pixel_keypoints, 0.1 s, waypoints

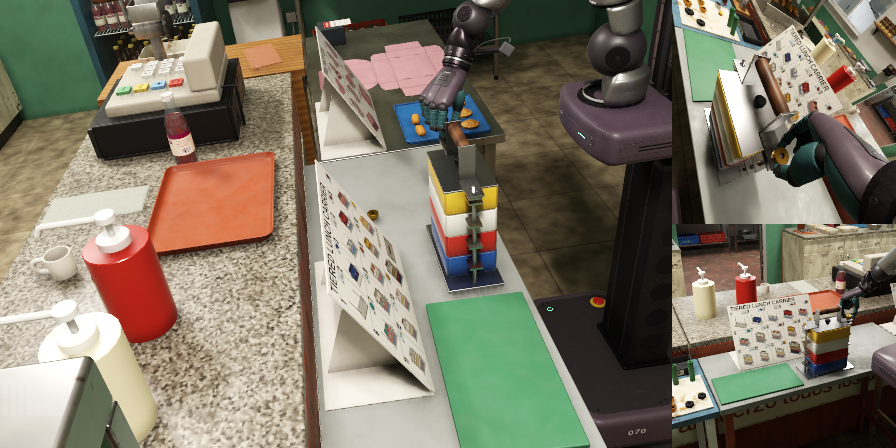R 238 -190 1322, 13 82 56, -68 48 -54, 12, tips 11 26 125, 18 61 125, 6 45 69, -10 42 62, -21 41 56. Base. Camera 872, -13 -82 -56

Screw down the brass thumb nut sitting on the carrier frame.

R608285500614362497608368502t508514496i500488496m500500499r500500500l500500499 B500500500
